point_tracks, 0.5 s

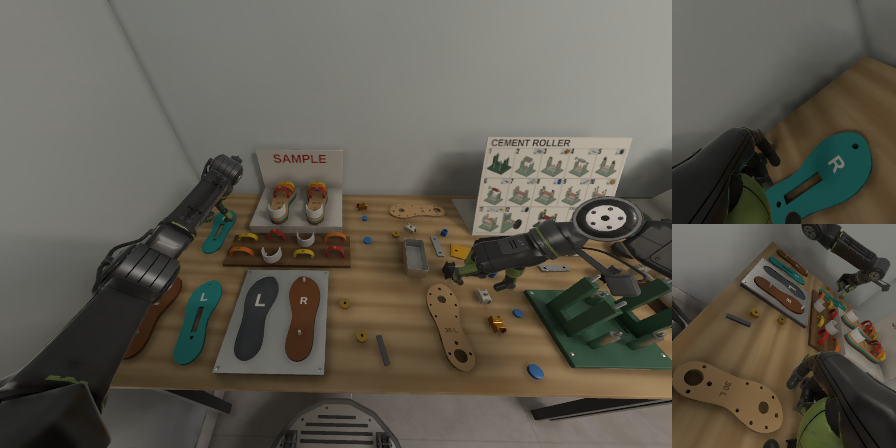R 303 131 479, 0 72 70, -98 -12 13, 39, tips 16 10 115, 15 84 116, 6 43 74, -10 40 66, -22 39 59. L -381 -7 715, 0 72 70, 100 1 -2, 35, tips 16 -13 111, 15 -81 112, 6 -44 74, -10 -40 66, -21 -39 60. Base. Head 1 44. Camera 542, 0 -72 -70
0: (506.7, 248.7, 0.395)
1: (491.6, 286.6, 0.475)
2: (462.4, 282.3, 0.483)
3: (0.016, 0.010, 0.115)
4: (0.015, 0.084, 0.116)
5: (0.006, 0.043, 0.074)
6: (-0.010, 0.040, 0.066)
7: (-0.022, 0.039, 0.059)
10: (199.8, 190.1, 0.632)
11: (224.1, 221.1, 0.715)
12: (207.1, 220.8, 0.716)
13: (0.016, -0.013, 0.111)
14: (0.015, -0.081, 0.112)
15: (0.006, -0.044, 0.074)
16: (-0.010, -0.040, 0.066)
17: (-0.021, -0.039, 0.060)
base: (0.000, 0.000, 0.000)
head: (0.017, 0.771)

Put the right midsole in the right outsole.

0: (506.8, 248.8, 0.395)
1: (491.6, 286.7, 0.475)
2: (462.4, 282.4, 0.483)
3: (0.015, 0.010, 0.115)
4: (0.015, 0.084, 0.115)
5: (0.006, 0.043, 0.073)
7: (-0.021, 0.039, 0.059)
10: (200.2, 191.6, 0.635)
11: (224.1, 222.3, 0.719)
12: (207.2, 222.0, 0.719)
13: (0.016, -0.012, 0.111)
14: (0.016, -0.081, 0.112)
